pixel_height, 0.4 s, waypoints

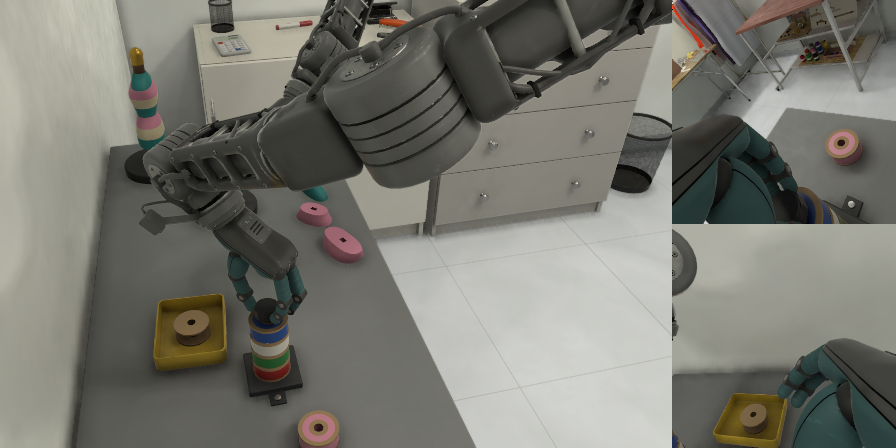R -106 501 812, 5 76 -64, -100 0 -7, 68, tips 15 5 125, 24 88 125, 6 88 125, -10 40 66. L -93 568 602, 0 100 1, -94 0 35, 24, tips 15 -26 124, 23 -64 125, 6 -66 125, -10 -43 56. Base. Camera 702, 0 58 81, 100 0 0

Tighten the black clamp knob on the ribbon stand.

R266181201500500500501t500500500i500501500m500501500r500500500 L265306134500500500486t499493499i500503499m500504499r500500500 B500500500
